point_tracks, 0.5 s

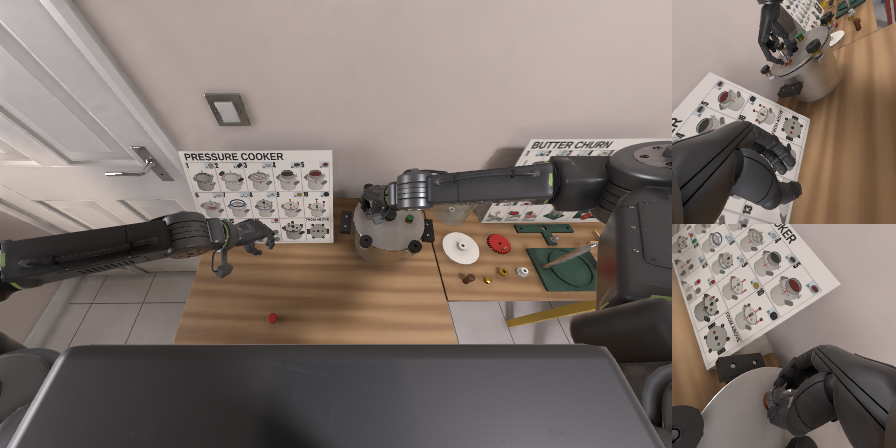R 97 -30 626, 1 55 84, -49 -73 48, 17, tips 12 26 104, 20 56 105, 5 55 105, -8 35 47, -18 35 43. L -187 62 580, 1 53 85, -71 60 -37, 16, tips 13 -25 105, 20 -54 106, 6 -54 106, -8 -33 56, -18 -33 50. Base. Head 0 58. Camera 679, 0 -53 -85
0: (375.6, 182.0, 0.526)
1: (373.4, 216.8, 0.617)
2: (365.9, 207.5, 0.635)
3: (0.012, 0.026, 0.104)
4: (0.020, 0.056, 0.105)
5: (0.005, 0.055, 0.105)
6: (-0.008, 0.035, 0.047)
7: (-0.018, 0.035, 0.043)
10: (247.0, 222.5, 0.478)
11: (257.0, 251.6, 0.573)
12: (268.4, 242.7, 0.587)
13: (0.013, -0.025, 0.105)
14: (0.020, -0.054, 0.106)
15: (0.006, -0.054, 0.106)
16: (-0.008, -0.033, 0.056)
17: (-0.018, -0.033, 0.050)
base: (0.000, 0.000, 0.000)
head: (-0.001, 1.012)

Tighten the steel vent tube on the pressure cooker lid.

0: (375.8, 181.9, 0.525)
1: (369.3, 214.6, 0.621)
2: (369.4, 208.2, 0.632)
3: (0.014, 0.038, 0.100)
4: (0.019, 0.049, 0.103)
5: (0.005, 0.049, 0.102)
6: (-0.008, 0.035, 0.048)
7: (-0.018, 0.035, 0.042)
10: (246.7, 222.4, 0.479)
11: (256.7, 251.6, 0.574)
12: (268.2, 242.6, 0.587)
15: (0.006, -0.055, 0.105)
